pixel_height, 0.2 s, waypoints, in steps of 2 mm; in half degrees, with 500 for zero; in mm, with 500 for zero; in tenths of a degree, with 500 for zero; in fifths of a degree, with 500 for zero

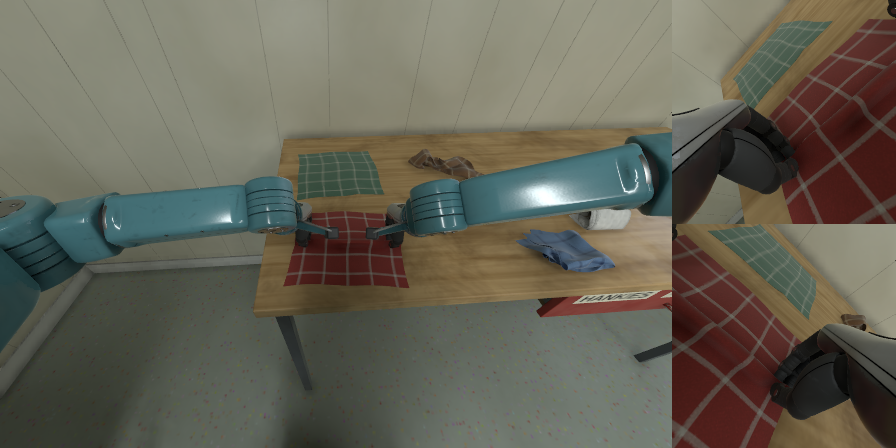R 127 414 355, 0 100 0, 3 0 100, 0, tips 16 44 120, 20 58 123, 4 60 123. L -72 415 357, 1 100 0, -3 0 -100, 0, tips 16 -44 120, 21 -58 123, 4 -61 123. Base. Head 0 45. Camera 1227, 0 71 71, 100 0 0

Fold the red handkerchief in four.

R391243406500500500500t503524487i499481492m500491497 L303242406500500500499t503476487i499518493m500508498 B500500500 E499501
